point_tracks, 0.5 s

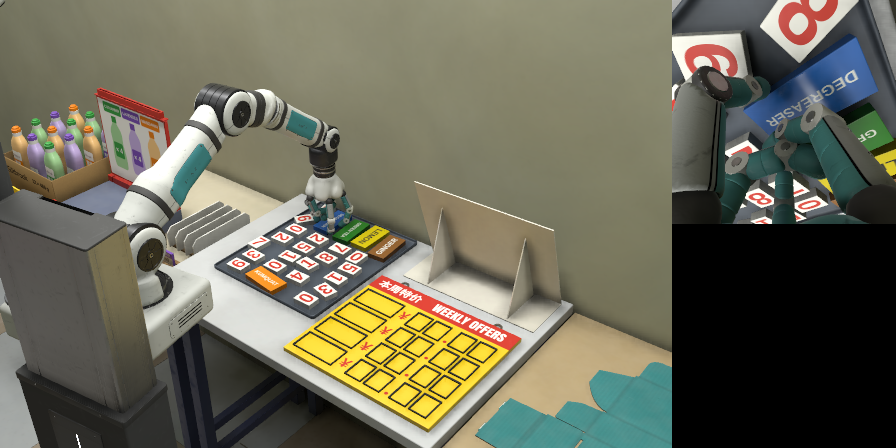R -25 -5 2215, 3 85 52, 75 32 -58, 58, tips 0 -33 147, -14 4 118, 23 32 147, -23 32 147, 20 7 92. Base. Camera 1173, -4 -85 -52
0: (323.8, 182.2, 2.152)
1: (315.0, 216.7, 2.237)
2: (336.4, 225.9, 2.192)
3: (0.000, -0.033, 0.147)
4: (-0.014, 0.004, 0.118)
5: (0.023, 0.032, 0.147)
6: (-0.023, 0.032, 0.147)
7: (0.020, 0.007, 0.092)
base: (0.000, 0.000, 0.000)

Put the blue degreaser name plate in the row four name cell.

0: (324.7, 183.7, 2.153)
1: (316.2, 218.3, 2.236)
2: (336.7, 227.2, 2.193)
3: (0.000, -0.028, 0.144)
4: (-0.017, 0.006, 0.113)
5: (0.024, 0.031, 0.147)
6: (-0.023, 0.031, 0.147)
7: (0.020, 0.007, 0.093)
